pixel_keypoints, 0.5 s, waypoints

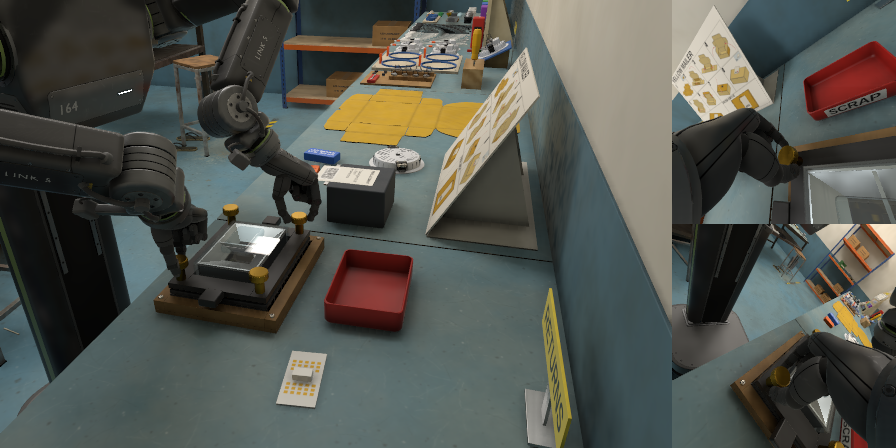R -223 54 747, 1 88 47, -3 -47 88, 14, tips 11 22 104, 12 60 106, 6 38 53, -9 35 47, -18 35 43. L -60 -13 865, 1 88 47, -98 11 -19, 15, tips 11 -20 104, 12 -58 106, 6 -38 53, -9 -35 48, -18 -35 43. Base. Camera 473, -1 -88 -47

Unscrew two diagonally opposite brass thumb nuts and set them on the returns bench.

R328437500327560506355548493t501494500i500504499m500498508r500500504l500499504 L460382501454481520470492482t501505500i500494499m500502508r500501505l501502505 B500500500
